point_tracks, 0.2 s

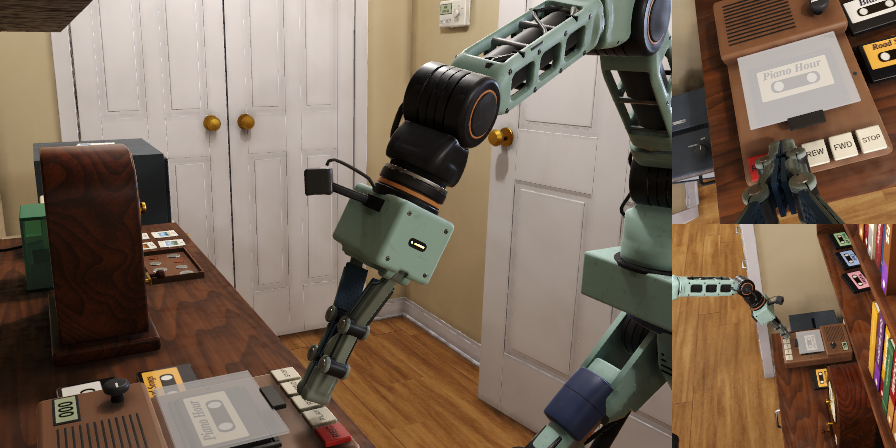R -15 144 606, -43 90 3, -41 -22 89, 0. Camera 367, 0 -97 -24
0: (374.4, 262.4, 0.602)
1: (322.5, 384.7, 0.597)
2: (314.1, 375.2, 0.615)

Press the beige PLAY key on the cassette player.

0: (374.5, 273.9, 0.605)
1: (322.8, 396.0, 0.599)
2: (313.9, 385.7, 0.618)
